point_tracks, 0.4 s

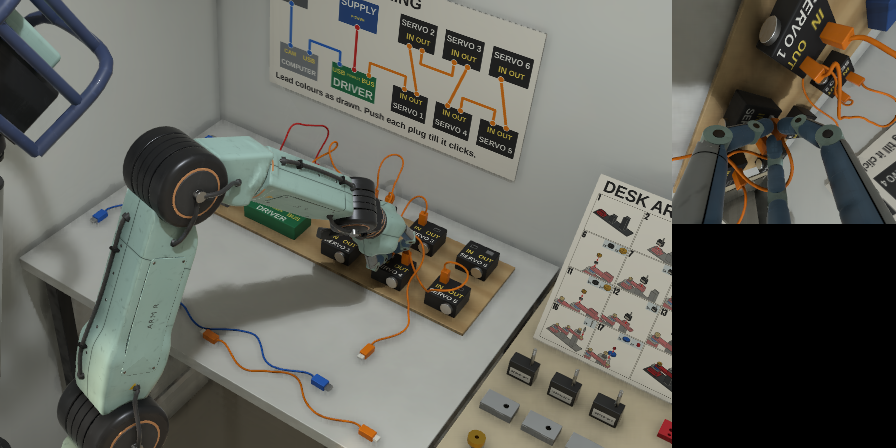R 100 33 1658, 30 24 92, 43 -90 10, 16, tips 0 -22 145, 12 -6 143, -11 -7 142. Base. Camera 1152, 5 -77 -64
0: (373.6, 225.2, 1.547)
1: (386.7, 250.5, 1.656)
2: (395.3, 232.1, 1.660)
3: (0.000, -0.022, 0.145)
4: (0.012, -0.006, 0.143)
5: (-0.011, -0.007, 0.142)
base: (0.000, 0.000, 0.000)

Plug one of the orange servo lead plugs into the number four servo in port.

0: (373.0, 230.3, 1.556)
1: (383.9, 259.2, 1.664)
2: (396.1, 233.4, 1.669)
4: (-0.022, -0.012, 0.118)
5: (0.022, -0.011, 0.119)
